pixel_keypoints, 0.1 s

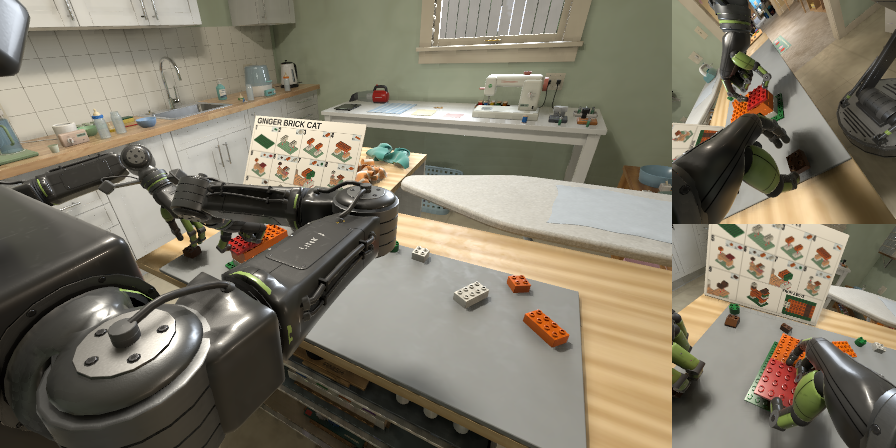R -220 43 751, -21 70 68, 66 -41 63, 35, tips 16 13 112, 16 81 114, 6 45 62, -11 43 56, -22 42 51. L -380 38 830, 9 86 50, -88 -17 44, 46, tips 15 -16 124, 24 -77 125, 6 -77 125, -10 -40 66, -21 -39 59. Base. Camera 490, -6 -86 -51

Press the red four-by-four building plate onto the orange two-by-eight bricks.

R406470500397533506412521493t500507499i500493499m500500500r500500500l500500500 L336457501345517499360524503t500500500i500499500m500500499r500500499l500500499 B500500500
